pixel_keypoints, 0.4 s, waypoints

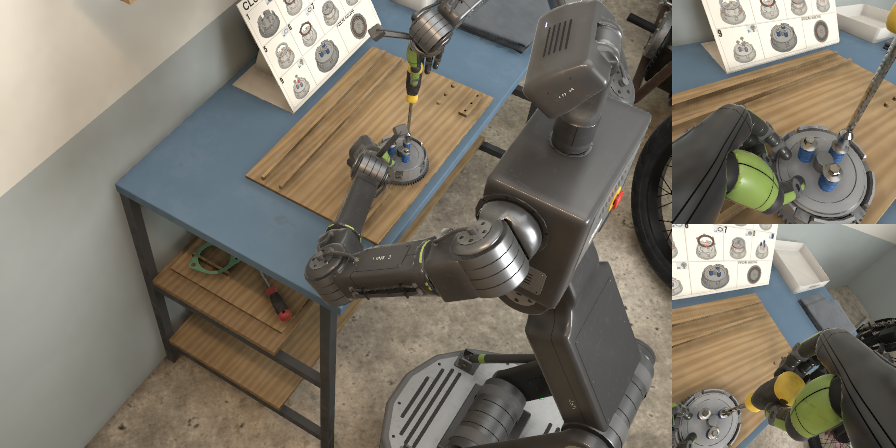R 165 -317 1751, -2 62 78, 8 -78 62, 24, tips 15 26 124, 21 66 125, 4 64 125, -12 60 122, -28 62 110. L 112 -150 1893, 50 17 85, 61 63 -49, 11, tips 19 -28 124, 17 -64 125, 7 -44 73, -10 -41 65, -21 -39 59. Base. Camera 1434, 1 -63 -78

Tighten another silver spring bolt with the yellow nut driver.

R582198492577274495577260490t501513497i500493498m500496499r500500500l500500500 L523386504552413502543399504t497501500i499498501m500500500r500500499l500500500 B500500500
